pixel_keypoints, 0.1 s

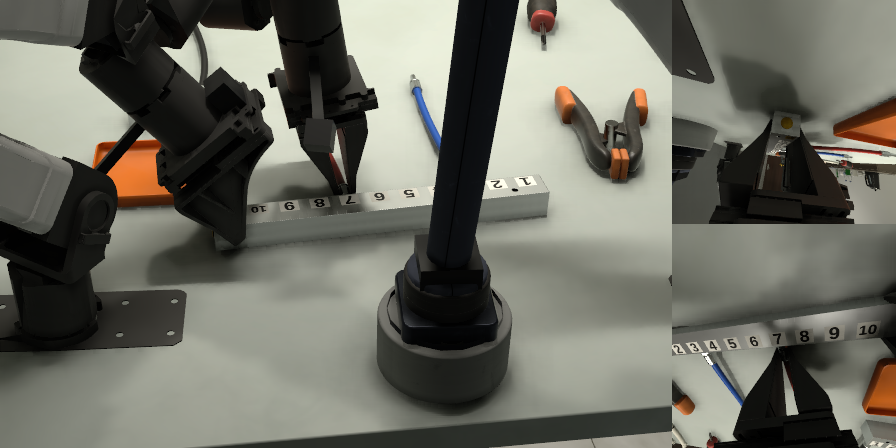R 7 -31 1014, 16 79 59, -97 23 -5, 10. L -92 -1 977, 62 57 54, -17 -57 81, 30. Camera 578, -1 -82 -58

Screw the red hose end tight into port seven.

R477278499517442499496452500 L296372500391479496396517504
